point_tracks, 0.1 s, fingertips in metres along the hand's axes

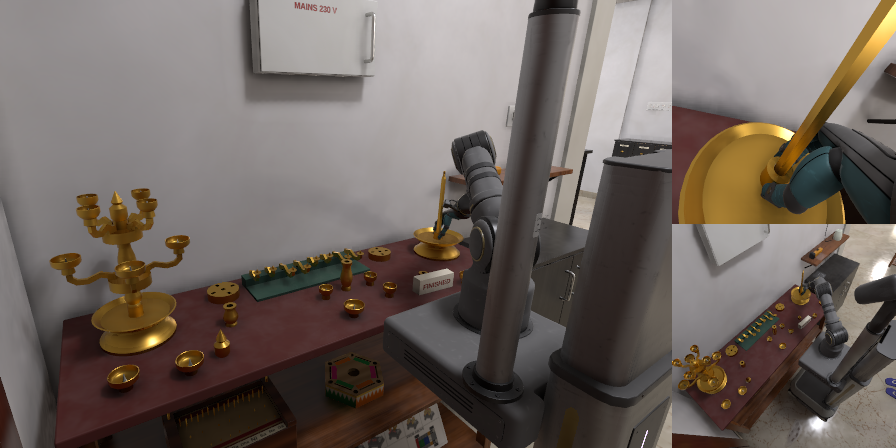R 352 35 1338, -36 88 31, -3 -34 94, 25, tips 13 21 104, 20 59 105, 5 59 104. Base. Camera 523, 1 -95 -32
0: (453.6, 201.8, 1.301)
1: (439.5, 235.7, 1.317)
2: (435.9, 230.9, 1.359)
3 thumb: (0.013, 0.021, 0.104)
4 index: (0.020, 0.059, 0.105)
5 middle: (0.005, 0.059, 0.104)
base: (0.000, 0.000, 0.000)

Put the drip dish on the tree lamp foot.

0: (453.6, 201.7, 1.300)
1: (439.7, 235.9, 1.314)
2: (435.7, 230.5, 1.361)
3 thumb: (0.013, 0.018, 0.104)
4 index: (0.020, 0.062, 0.105)
5 middle: (0.005, 0.062, 0.104)
